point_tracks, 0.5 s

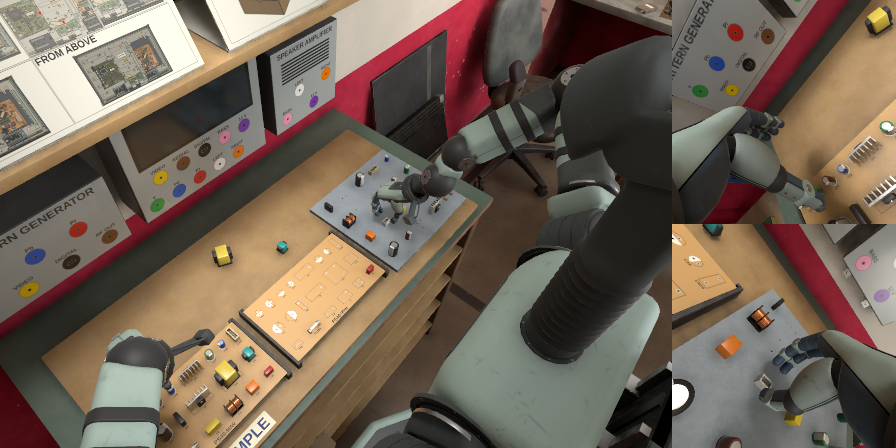R 120 -21 1112, -3 63 78, -76 -52 39, 28, tips 12 19 104, 20 60 106, 6 60 105, -9 34 55. L -309 230 764, -3 63 78, 75 52 -40, 81, tips 13 10 103, 18 -89 104, 3 -89 105, -11 -90 102. Base. Camera 904, 3 -63 -78
0: (391.6, 178.7, 1.019)
1: (393.5, 219.4, 1.103)
2: (377.3, 209.0, 1.122)
3: (0.012, 0.019, 0.104)
4: (0.020, 0.060, 0.106)
5: (0.006, 0.060, 0.105)
6: (-0.009, 0.034, 0.055)
10: (123.1, 330.0, 0.671)
11: (165.6, 383.2, 0.744)
12: (129.2, 343.8, 0.784)
13: (0.013, 0.010, 0.103)
14: (0.018, -0.089, 0.104)
15: (0.003, -0.089, 0.105)
16: (-0.011, -0.090, 0.102)
base: (0.000, 0.000, 0.000)

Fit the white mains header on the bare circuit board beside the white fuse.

0: (391.3, 180.0, 1.022)
1: (393.2, 220.4, 1.105)
2: (377.1, 210.0, 1.124)
6: (-0.009, 0.034, 0.056)
10: (123.0, 330.1, 0.671)
11: (165.6, 383.3, 0.744)
12: (129.2, 343.9, 0.784)
